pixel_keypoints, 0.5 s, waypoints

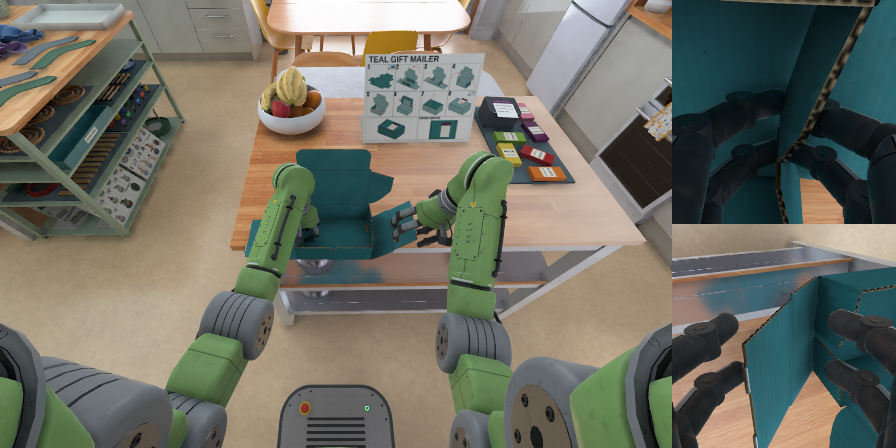R 189 29 731, -37 48 80, -93 -20 -31, 55, tips 18 -36 147, 18 35 146, -18 36 146, -18 -33 147. L -95 31 840, 0 48 87, -100 1 -1, 0, tips 18 7 144, 18 -5 143, -18 -6 143, -18 7 143. Base. Head 0 55. Camera 728, 0 -57 -82

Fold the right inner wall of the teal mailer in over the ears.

R637477562618511561593503562t500500500i500501500m500500500r500498500 L463484503464515502471515502t500478487i500531477m500535474r500464473 B500500500 E501500
